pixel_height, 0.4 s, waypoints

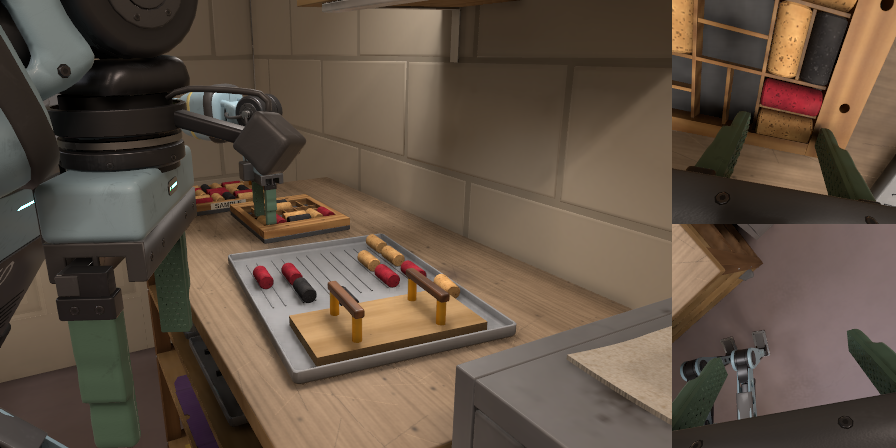R -115 176 299, 0 100 0, 3 0 -100, 110. L -153 324 1117, 0 100 0, 45 0 -89, 60. Base. Camera 369, -1 30 95, 100 2 0

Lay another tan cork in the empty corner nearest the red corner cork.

R150357192 L284201075500502500500 B500500500
